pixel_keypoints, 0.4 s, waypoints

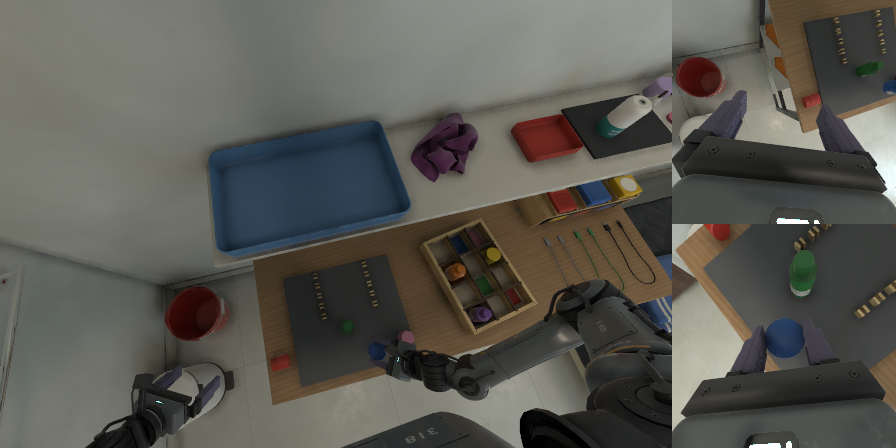R 125 386 845, -57 13 81, 29 -90 34, 49. L -336 370 666, 20 -11 97, 97 15 -18, 94. Base. Head -17 69. Camera 1036, 0 -36 -93

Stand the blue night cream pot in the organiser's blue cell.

R594674466557662483568636476 L318788500 B500500500 E500500
